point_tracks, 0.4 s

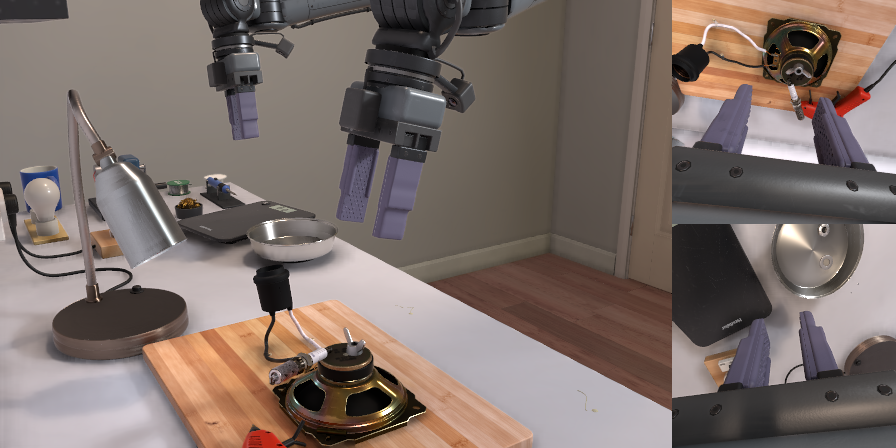R -151 -154 1126, 12 99 12, 47 5 -88, 30. L 32 -7 642, -20 97 16, 48 24 -84, 58. Camera 367, -3 -96 -29
0: (234.2, 57.7, 1.111)
1: (238.9, 131.8, 1.148)
2: (249.6, 129.8, 1.103)
10: (396.2, 89.9, 0.623)
11: (391.7, 225.9, 0.609)
12: (348.6, 206.9, 0.675)

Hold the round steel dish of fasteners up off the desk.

0: (255.4, 103.2, 1.159)
1: (262.4, 174.0, 1.184)
2: (273.1, 170.2, 1.139)
10: (396.2, 90.4, 0.623)
11: (391.9, 226.3, 0.609)
12: (348.7, 207.3, 0.675)
